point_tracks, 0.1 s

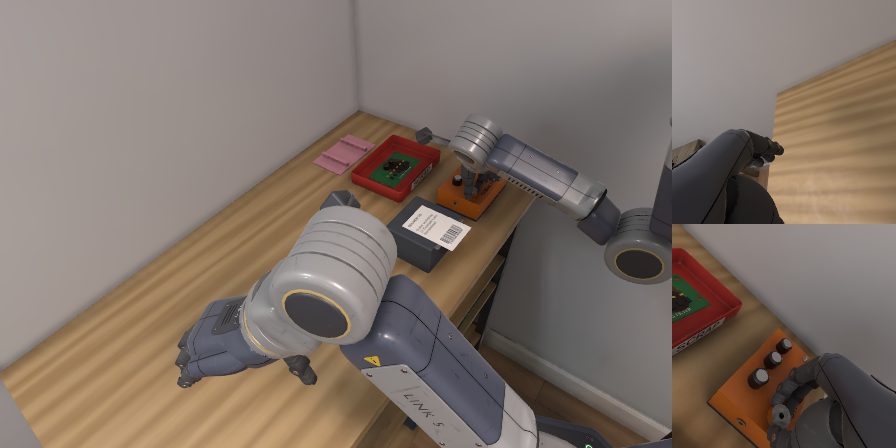R 296 -75 916, 9 70 71, 51 -64 57, 16, tips 15 32 124, 24 63 125, 6 63 125, -10 43 56, -22 41 51. L -86 151 454, 9 70 71, 96 14 -25, 96, tips 15 12 123, 21 -106 124, 4 -106 125, -13 -107 122, -28 -104 102. Base. Camera 697, -9 -70 -71
0: (479.1, 143.2, 0.831)
1: (467.7, 193.9, 0.906)
2: (473.2, 183.9, 0.926)
3: (0.015, 0.032, 0.124)
4: (0.024, 0.063, 0.125)
5: (0.006, 0.063, 0.125)
6: (-0.010, 0.043, 0.056)
7: (-0.022, 0.041, 0.051)
10: (224.9, 298.7, 0.369)
11: (305.5, 374.2, 0.439)
12: (208.0, 350.6, 0.469)
13: (0.015, 0.012, 0.123)
14: (0.021, -0.106, 0.124)
15: (0.004, -0.106, 0.125)
16: (-0.013, -0.107, 0.122)
17: (-0.028, -0.104, 0.102)
base: (0.000, 0.000, 0.000)

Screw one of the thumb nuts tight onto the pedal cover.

0: (479.3, 143.0, 0.831)
1: (468.6, 191.8, 0.910)
2: (472.5, 186.3, 0.921)
3: (0.018, 0.046, 0.120)
4: (0.023, 0.055, 0.123)
5: (0.006, 0.057, 0.123)
7: (-0.021, 0.041, 0.052)
10: (224.9, 298.6, 0.369)
11: (305.5, 374.1, 0.440)
12: (208.0, 350.5, 0.469)
